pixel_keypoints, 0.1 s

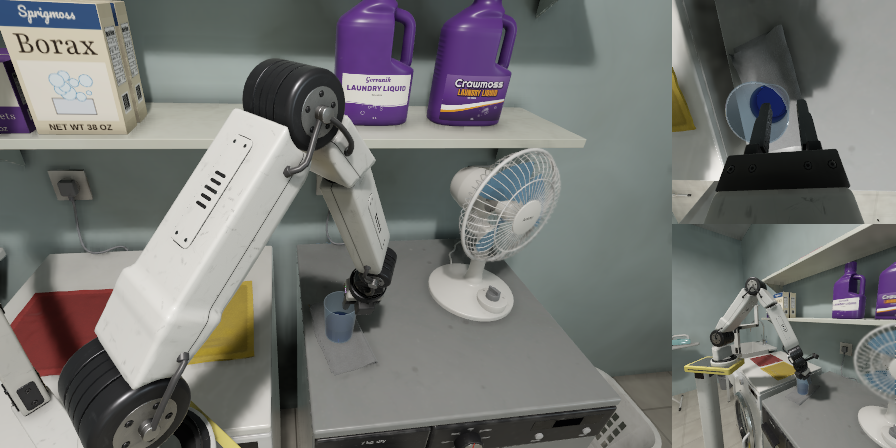R 40 167 799, -16 51 84, 98 2 18, 28. Camera 643, 5 -85 -52

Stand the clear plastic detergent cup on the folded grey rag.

R534574463508610466533609468
